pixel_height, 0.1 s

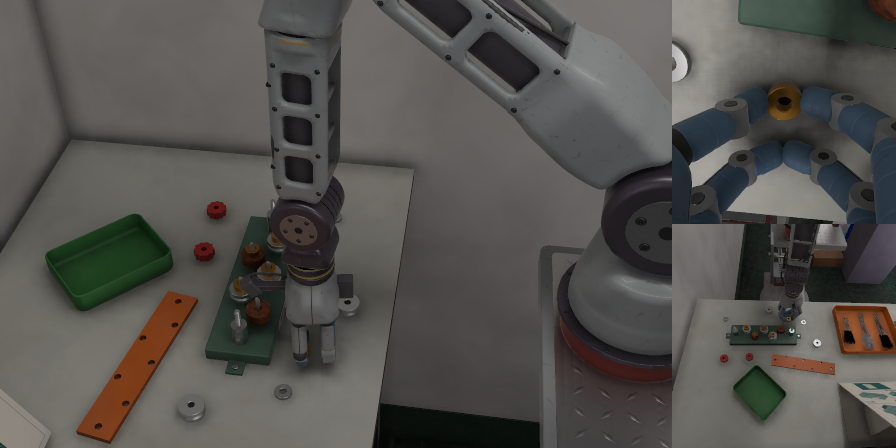R -43 957 813, 1 100 0, -1 0 100, 17, tips 19 -16 146, 18 17 146, -18 5 143, -18 -7 144. Base. Camera 972, -1 67 74, 100 2 0

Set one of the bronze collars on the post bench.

R315346016500500500501t500499500i500501500m500501500r500499500 B500500500
